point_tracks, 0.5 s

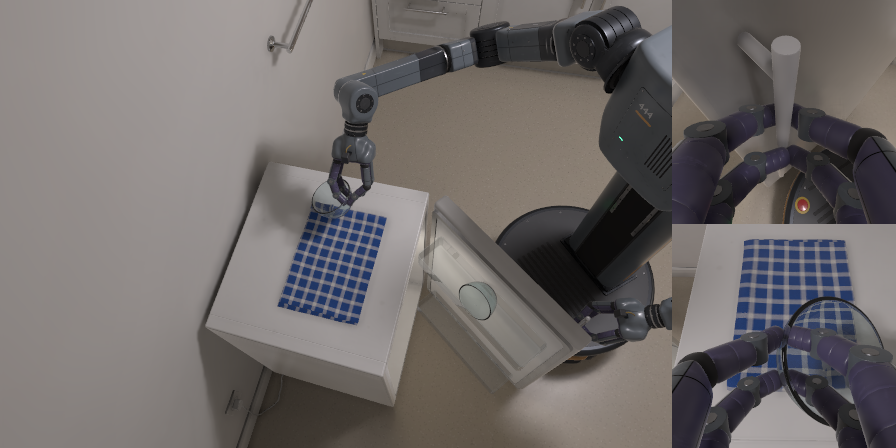R 36 -74 1425, -7 88 47, -96 -19 20, 0, tips 22 -7 175, 22 10 175, -22 7 175, -22 -10 175. L 678 284 1467, -67 26 70, 6 -91 40, 0, tips 22 5 175, 22 -5 175, -22 -2 172, -22 9 177. Camera 1741, -13 -41 -90
0: (352.5, 153.8, 1.369)
1: (352.1, 196.3, 1.423)
2: (345.0, 195.0, 1.427)
3: (0.022, -0.007, 0.175)
4: (0.022, 0.010, 0.175)
5: (-0.022, 0.007, 0.175)
6: (-0.022, -0.010, 0.175)
10: (624.5, 319.3, 1.383)
11: (578.7, 321.7, 1.471)
12: (579.6, 328.8, 1.463)
13: (0.022, 0.005, 0.175)
14: (0.022, -0.005, 0.175)
15: (-0.022, -0.002, 0.172)
16: (-0.022, 0.009, 0.177)

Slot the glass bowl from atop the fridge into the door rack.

0: (376.3, 180.0, 1.324)
1: (386.9, 222.9, 1.368)
2: (379.4, 223.3, 1.374)
3: (0.023, 0.017, 0.161)
4: (0.022, -0.028, 0.152)
5: (-0.022, -0.027, 0.153)
6: (-0.022, 0.026, 0.154)
10: (625.0, 320.0, 1.383)
11: (579.1, 322.3, 1.471)
12: (580.1, 329.5, 1.462)
13: (0.022, -0.019, 0.160)
14: (0.022, 0.032, 0.151)
15: (-0.022, 0.031, 0.152)
16: (-0.022, -0.031, 0.151)
